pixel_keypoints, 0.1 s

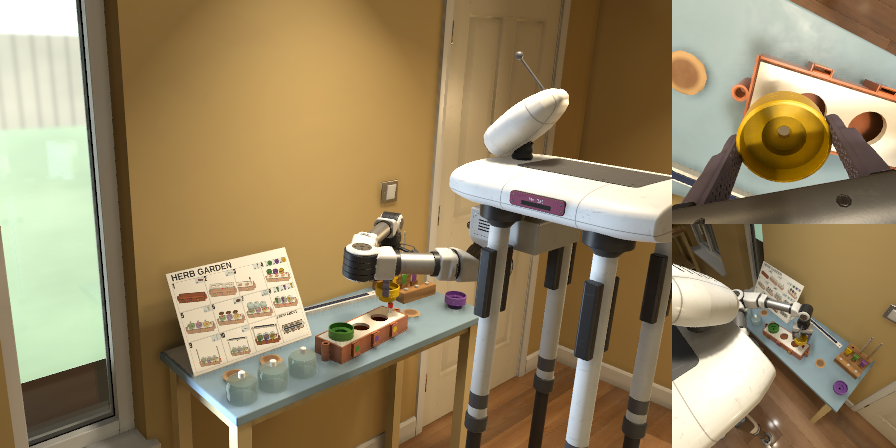R 169 209 2004, -3 96 28, -22 27 -94, 77. Base. Camera 900, 3 -96 -28

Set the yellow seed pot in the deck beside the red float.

R545557494545602491541617496 B500500500
